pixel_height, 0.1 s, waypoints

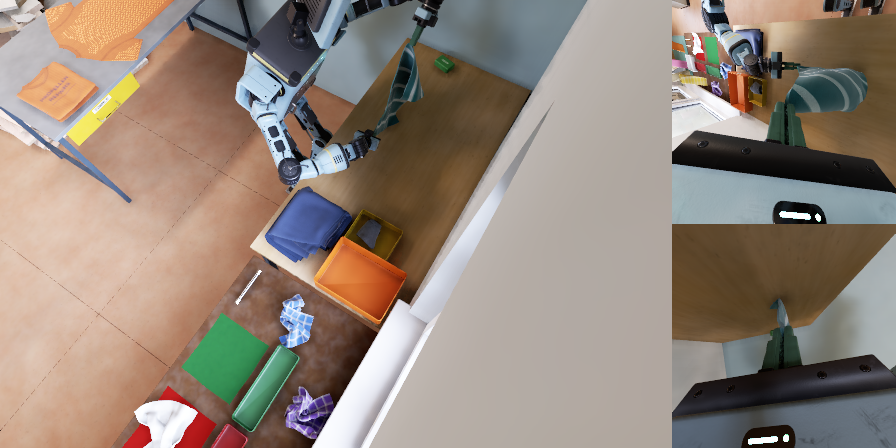R 125 1594 1122, 36 59 72, -89 -1 46, 3. L 267 1212 1285, -39 79 -47, 52 61 60, 2. Base. Camera 1725, -3 92 39, 100 3 0

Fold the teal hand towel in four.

R371135138497501502498 L412041508503493505498 B500500500
